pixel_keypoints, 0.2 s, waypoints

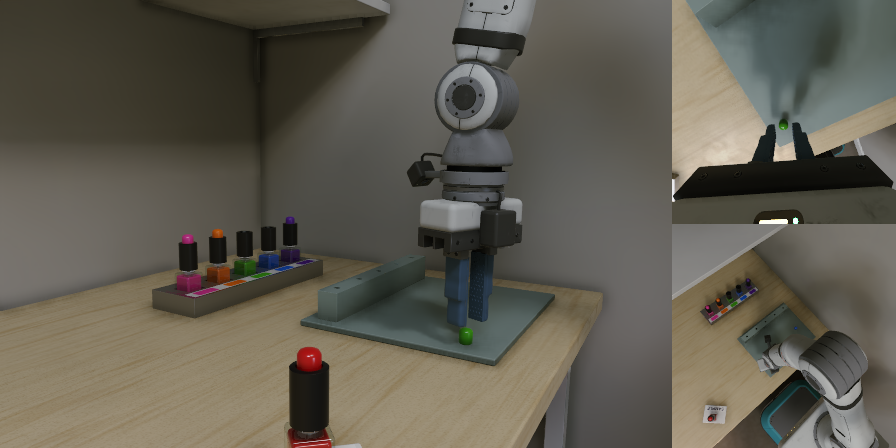R 142 94 620, -1 99 14, 81 -7 58, 23. Camera 225, 1 -99 -14

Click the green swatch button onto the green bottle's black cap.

R635468501
